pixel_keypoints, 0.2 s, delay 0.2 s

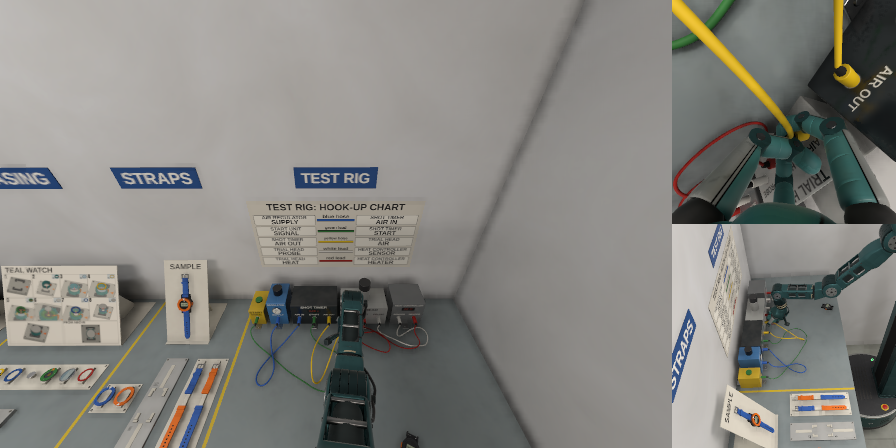R 51 397 872, 0 41 91, 0 -91 41, 8, tips 0 30 105, 4 2 145, -3 2 144. Base. Head 0 33. Camera 1640, 0 -84 -55

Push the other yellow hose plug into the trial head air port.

R514651499512662493512638506t500500501i518511508m481511509 B500500500
